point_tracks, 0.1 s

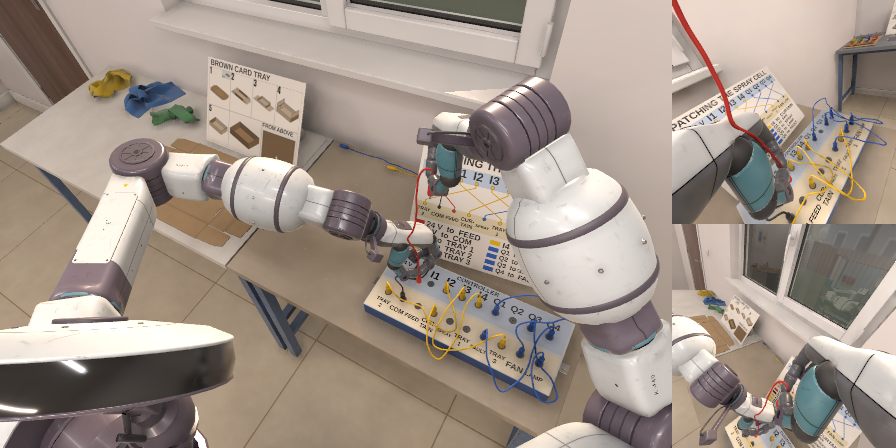R 163 -74 764, -14 60 79, 6 -79 61, 0, tips 24 45 134, 28 66 136, 9 55 79. L 186 110 1028, 24 75 61, -88 44 -18, 0, tips 24 -45 134, 28 -65 136, 9 -54 89. Base. Camera 1084, -14 -61 -78
0: (457.2, 123.4, 0.670)
1: (432.9, 183.4, 0.758)
2: (432.0, 174.7, 0.771)
3: (0.024, 0.045, 0.134)
4: (0.028, 0.066, 0.136)
5: (0.009, 0.055, 0.079)
10: (410.2, 232.3, 0.954)
11: (414.0, 273.7, 1.026)
12: (421.6, 269.7, 1.030)
13: (0.024, -0.045, 0.134)
14: (0.028, -0.065, 0.136)
15: (0.009, -0.054, 0.089)
base: (0.000, 0.000, 0.000)

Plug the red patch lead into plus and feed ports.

0: (474.4, 133.8, 0.674)
1: (448.1, 192.2, 0.762)
2: (447.0, 183.4, 0.775)
3: (0.024, 0.052, 0.131)
4: (0.029, 0.060, 0.133)
10: (410.4, 232.4, 0.954)
11: (414.2, 273.8, 1.026)
12: (421.8, 269.8, 1.030)
13: (0.024, -0.051, 0.131)
14: (0.029, -0.060, 0.133)
15: (0.009, -0.054, 0.085)
